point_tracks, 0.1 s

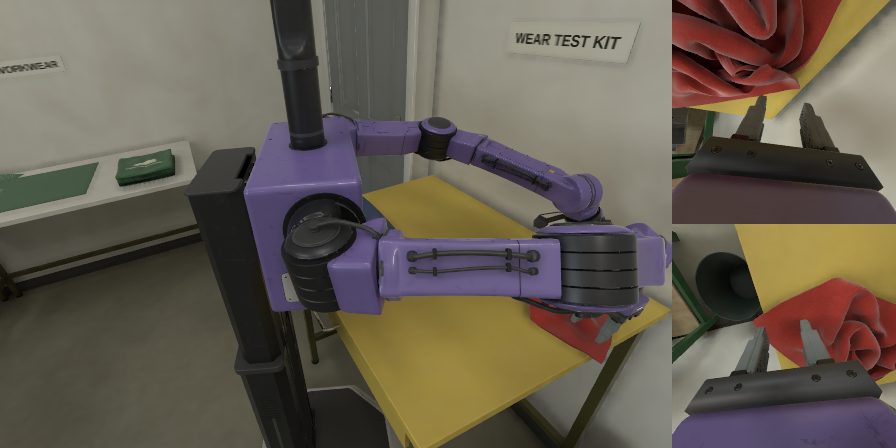R 531 212 726, 4 80 60, -39 -54 75, 45. L 631 79 850, 54 70 46, 56 -71 42, 48. Base. Camera 1502, -8 -84 -53
0: (614.9, 284.7, 0.655)
1: (605.0, 337.1, 0.702)
2: (575.8, 313.4, 0.751)
10: (583.3, 220.8, 0.795)
11: (597.3, 245.4, 0.865)
12: (590.3, 266.2, 0.836)
base: (0.000, 0.000, 0.000)

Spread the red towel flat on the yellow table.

10: (585.2, 220.8, 0.796)
11: (599.7, 245.0, 0.865)
12: (594.3, 266.1, 0.834)
